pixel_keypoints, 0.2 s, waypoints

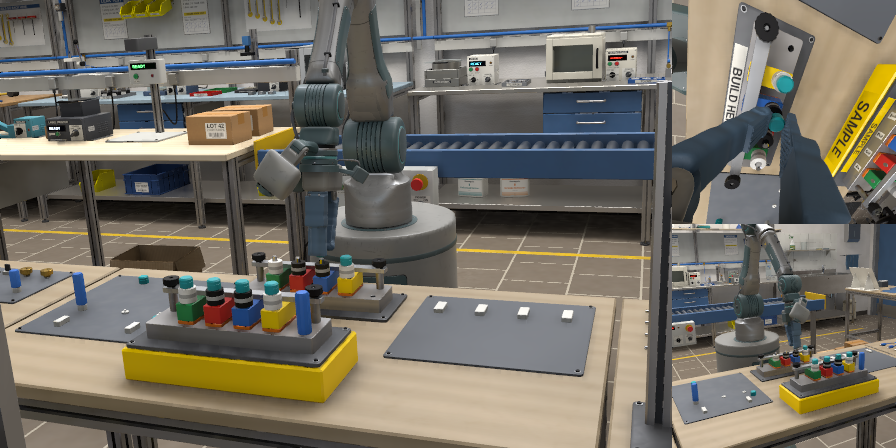R -30 44 1391, -1 100 7, -35 6 -94, 17. Base. Camera 496, -6 -97 -25

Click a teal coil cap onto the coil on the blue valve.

R482434501485535498479537504 B500500500
